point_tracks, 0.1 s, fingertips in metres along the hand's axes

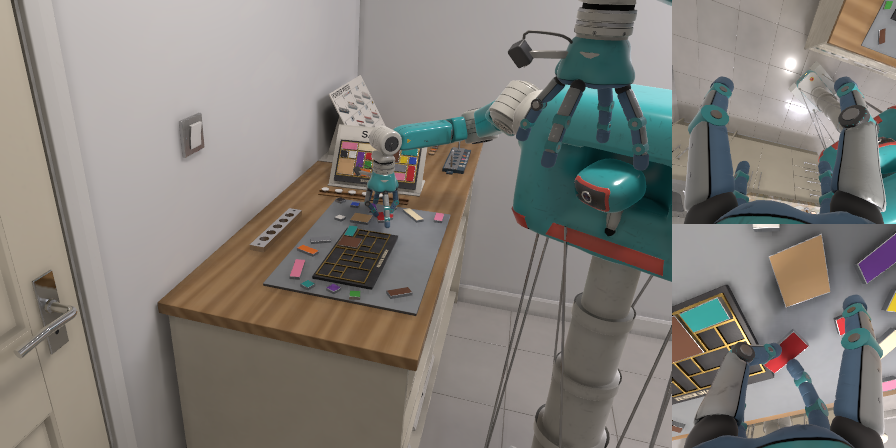R 128 -31 1545, -1 90 44, 99 -5 13, 13, tips 0 -13 122, 80 0 120, 0 13 122, -80 0 120. L 295 -95 662, -2 90 43, -69 -32 65, 126, tips 0 73 123, 73 0 123, 0 -73 123, -73 0 123. Base. Camera 695, 2 -90 -43
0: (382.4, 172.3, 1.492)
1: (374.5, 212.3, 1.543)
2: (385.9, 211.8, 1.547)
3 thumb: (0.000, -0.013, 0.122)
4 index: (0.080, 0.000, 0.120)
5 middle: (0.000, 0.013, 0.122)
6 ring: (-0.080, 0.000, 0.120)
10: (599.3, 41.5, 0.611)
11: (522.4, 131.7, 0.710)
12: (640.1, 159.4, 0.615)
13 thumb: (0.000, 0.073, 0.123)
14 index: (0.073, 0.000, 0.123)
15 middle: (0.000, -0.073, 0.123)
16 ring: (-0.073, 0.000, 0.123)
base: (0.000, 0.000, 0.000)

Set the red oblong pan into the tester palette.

0: (381.7, 174.2, 1.476)
1: (376.2, 214.9, 1.525)
2: (382.4, 213.6, 1.533)
3 thumb: (0.000, -0.008, 0.120)
4 index: (0.078, 0.000, 0.121)
5 middle: (0.000, 0.005, 0.118)
6 ring: (-0.075, 0.000, 0.122)
10: (599.5, 41.5, 0.611)
11: (522.5, 131.8, 0.710)
12: (640.3, 159.5, 0.615)
